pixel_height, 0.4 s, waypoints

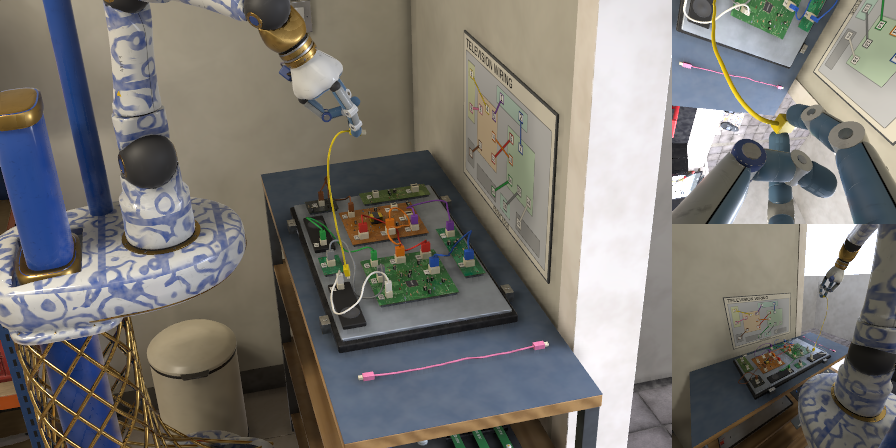R -16 636 1480, 48 87 7, 87 -48 13, 22, tips 0 30 107, 14 3 150, -13 2 150. Base. Camera 1053, -3 49 87, 100 6 0

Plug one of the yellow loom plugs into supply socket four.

R328095418504543525485t500500500i488498495m512498495 B500500500
